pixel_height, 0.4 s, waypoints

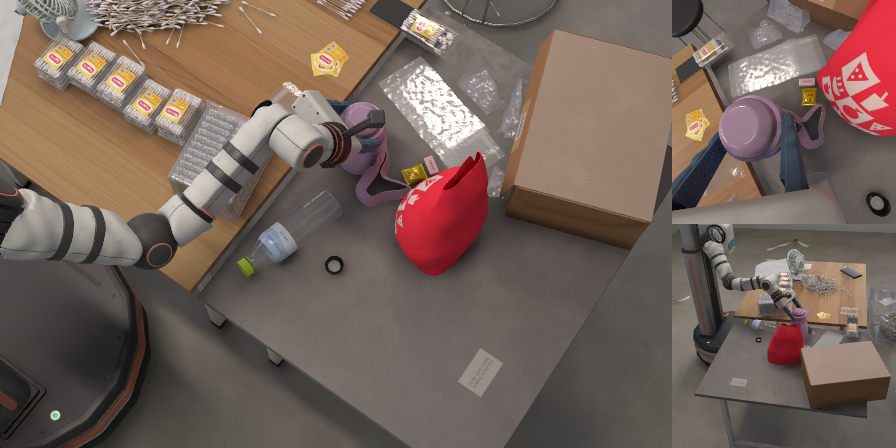R 56 1508 761, 55 74 38, 58 0 -82, 76. Camera 1602, 0 93 38, 100 0 0

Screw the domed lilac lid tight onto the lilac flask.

R369143090499504499490
